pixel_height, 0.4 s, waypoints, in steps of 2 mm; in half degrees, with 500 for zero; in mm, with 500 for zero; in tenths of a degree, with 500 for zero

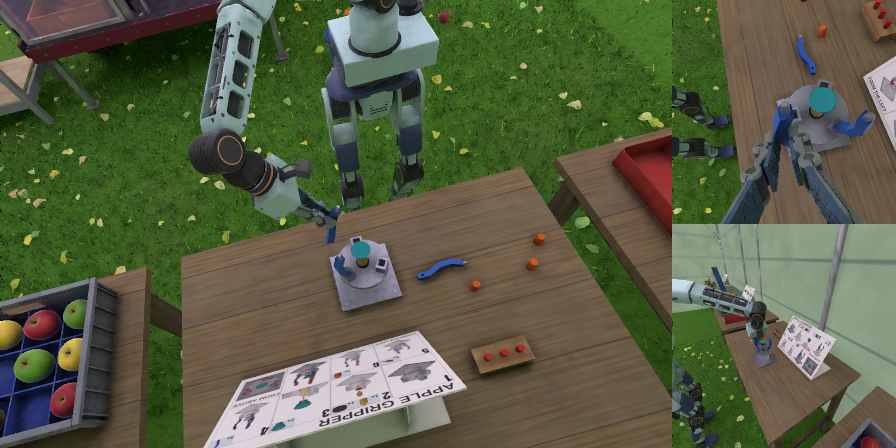R -102 661 399, 48 87 6, 23 -6 -97, 13. Base. Camera 1725, -10 86 50, 99 12 0

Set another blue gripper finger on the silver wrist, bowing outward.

R341212537506499469487
